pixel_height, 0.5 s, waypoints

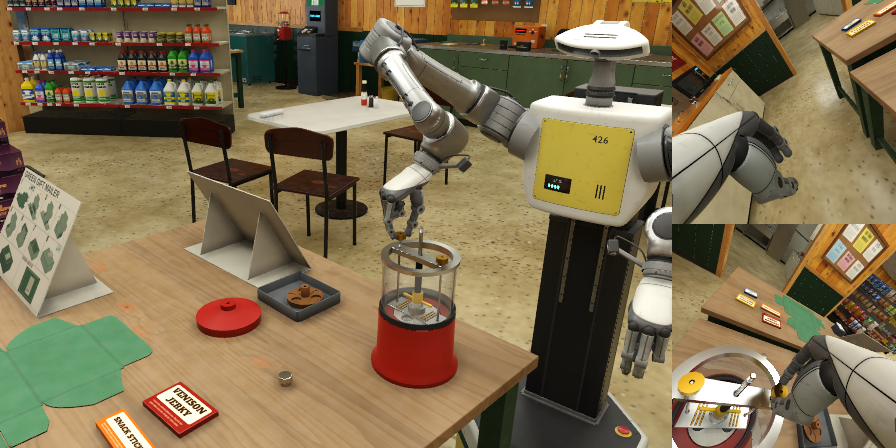R 140 484 1164, -1 100 0, -94 -1 -35, 10, tips 16 32 134, 18 68 135, 7 49 68, -11 46 60. L 513 589 833, 0 100 0, 50 0 87, 30, tips 15 -27 134, 25 -73 135, 7 -74 135, -11 -44 71. Base. Camera 794, 0 37 93, 100 0 0

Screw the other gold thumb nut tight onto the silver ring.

R398235299500500500490t502516495i502485495m500500500r500499501 L633360204500500500501t500501499i501501500m500500500r500500500
